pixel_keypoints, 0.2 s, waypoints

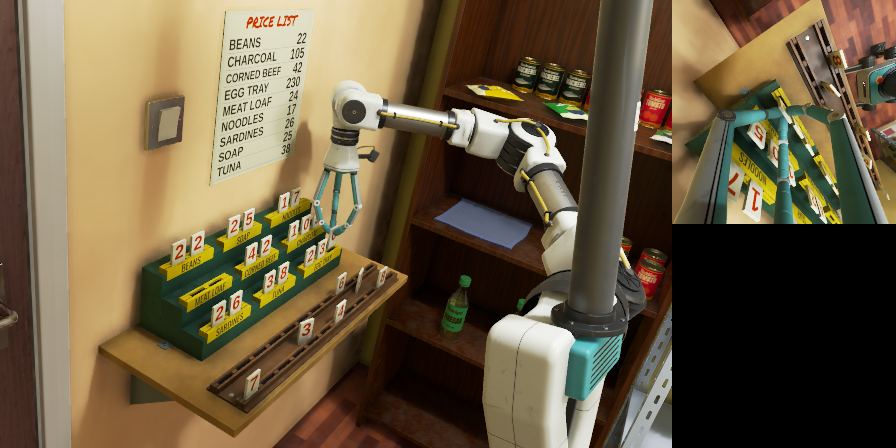R -8 13 1387, -12 92 38, -1 38 -93, 2, tips 0 -8 198, 9 4 199, -5 1 198. Base. Camera 711, 17 -89 -43

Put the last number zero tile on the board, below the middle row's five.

R501441506495512507495519502t500510496i482491492m515493493 B500501500
